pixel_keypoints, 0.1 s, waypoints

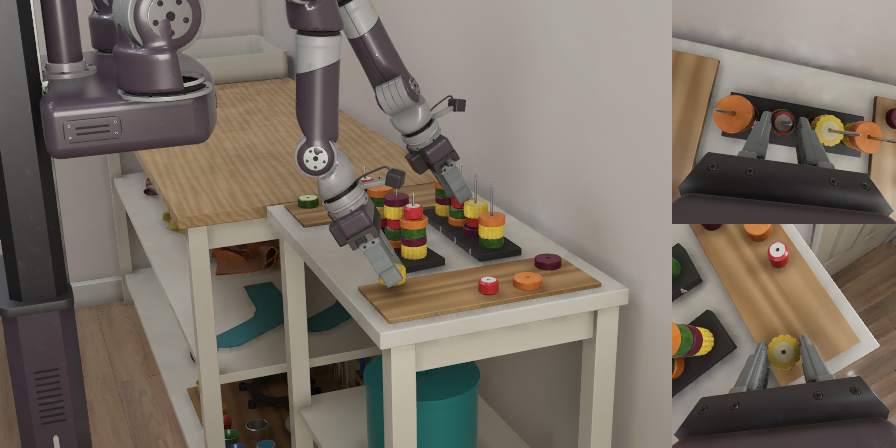R 88 74 1600, 53 81 25, -6 33 -94, 43. L 221 -59 1853, 51 74 43, 32 29 -90, 36. Base. Camera 638, -4 -94 -33

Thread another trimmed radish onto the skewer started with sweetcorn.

R514437494554520493554539495 L575354495614437494599423498 B500500500
